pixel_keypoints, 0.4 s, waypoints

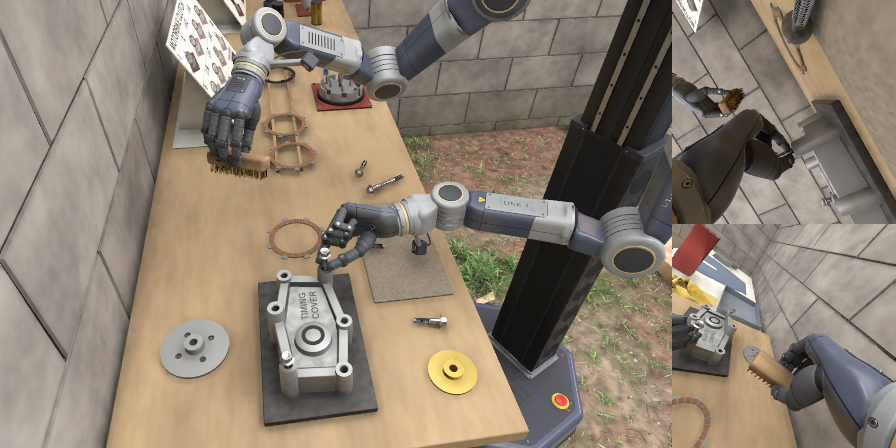R -169 -116 868, -12 93 35, -24 32 -92, 26, tips 15 25 124, 21 66 126, 4 65 126, -13 65 122, -27 60 108. L -14 61 844, -60 64 -48, 80 43 -42, 1, tips 15 -36 124, 16 -58 126, 6 -45 63, -10 -43 56, -22 -42 50. Base. Camera 718, 1 -73 -68

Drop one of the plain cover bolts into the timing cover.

R380368537387455544382467563t502530489i499482494m501491496r500496499 L536465498505538494488524502t500512501i499488500m500503504r500502504l501502505 B500500500
